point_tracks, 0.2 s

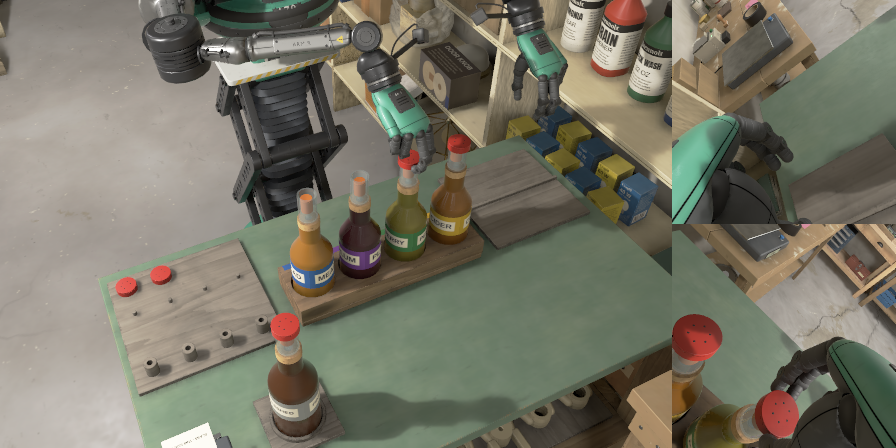R 130 -118 1183, 3 70 71, 58 57 -58, 37, tips 15 20 124, 25 71 126, 7 72 125, -10 42 56, -22 42 51. L 381 -238 1319, 2 70 71, -48 -62 63, 53, tips 15 -13 124, 24 -80 126, 7 -81 125, -10 -40 66, -22 -40 59. Base. Camera 1043, -3 -70 -71
0: (412.2, 99.7, 1.097)
1: (398.6, 148.1, 1.199)
2: (419.2, 164.6, 1.166)
3: (0.015, 0.020, 0.124)
4: (0.025, 0.071, 0.126)
5: (0.007, 0.072, 0.125)
6: (-0.010, 0.042, 0.056)
7: (-0.022, 0.042, 0.051)
10: (540.6, 47.8, 1.234)
11: (516.7, 92.9, 1.342)
12: (541.0, 111.6, 1.296)
13: (0.015, -0.013, 0.124)
14: (0.024, -0.080, 0.126)
15: (0.007, -0.081, 0.125)
16: (-0.010, -0.040, 0.066)
17: (-0.022, -0.040, 0.059)
base: (0.000, 0.000, 0.000)

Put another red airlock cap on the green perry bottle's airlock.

0: (412.3, 100.4, 1.098)
1: (398.0, 148.1, 1.201)
2: (420.0, 165.7, 1.166)
3: (0.015, 0.017, 0.124)
4: (0.025, 0.074, 0.126)
5: (0.007, 0.074, 0.125)
6: (-0.011, 0.042, 0.056)
7: (-0.021, 0.041, 0.052)
10: (540.6, 47.9, 1.233)
11: (516.8, 93.0, 1.341)
12: (541.0, 111.6, 1.296)
14: (0.024, -0.081, 0.126)
